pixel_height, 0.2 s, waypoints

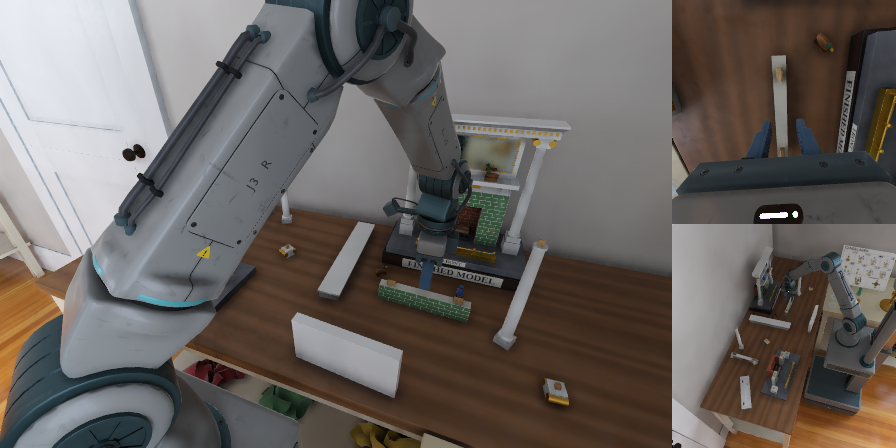R 181 445 512, 0 100 -1, 34 1 94, 35. Base. Camera 525, -1 52 85, 100 2 0

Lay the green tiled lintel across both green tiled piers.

R425278075500502500500 B500500500
